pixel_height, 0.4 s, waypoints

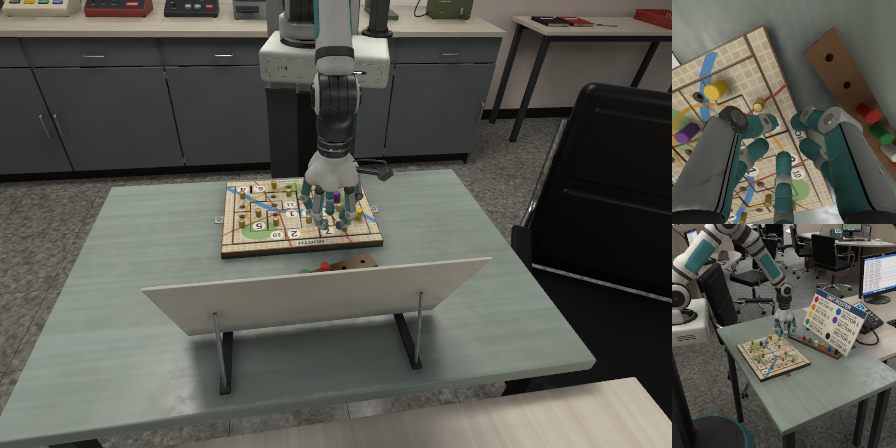R 10 494 655, 0 100 1, -92 0 -40, 34, tips 0 -25 147, 24 -8 147, 15 20 147, -15 21 147, -24 -8 146. Base. Camera 568, 2 62 79, 100 -4 0

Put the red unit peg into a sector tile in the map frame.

R324255064499493500501t500499500i501500500m500500500r500500500l500500500 B500500500
